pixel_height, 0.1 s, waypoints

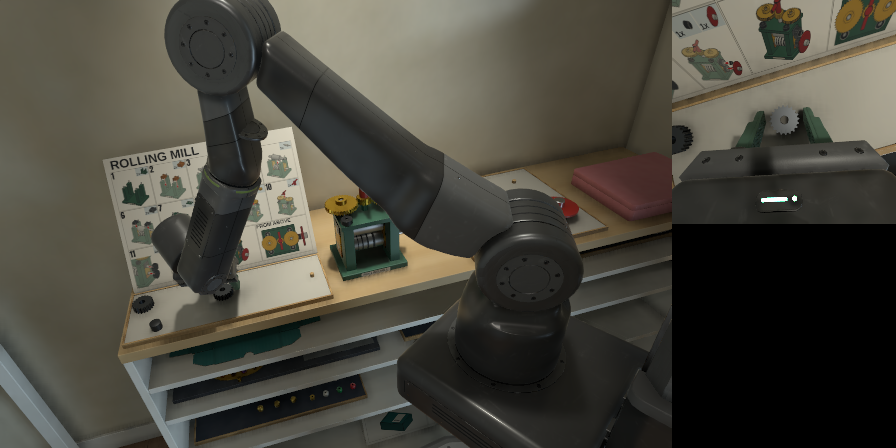R -295 595 693, -2 87 50, 100 0 4, 53. Camera 629, -5 55 83, 100 9 0

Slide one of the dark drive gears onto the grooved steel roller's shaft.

R221287028500500500500
